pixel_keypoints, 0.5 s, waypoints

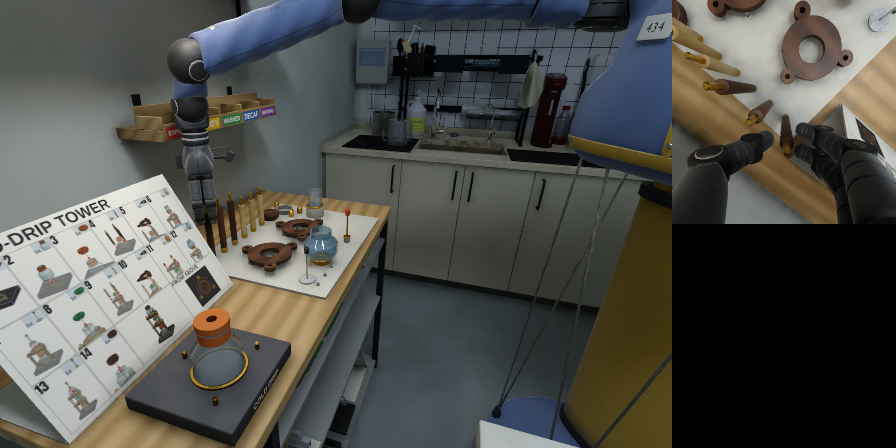R -330 -28 917, -1 91 41, 33 39 -86, 27, tips 0 -24 177, 15 24 178, -15 25 178. Base. Camera 492, 1 -91 -40

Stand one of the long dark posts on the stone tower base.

R365417503371483495371488511t500510500i500491500m500493500 B500500500
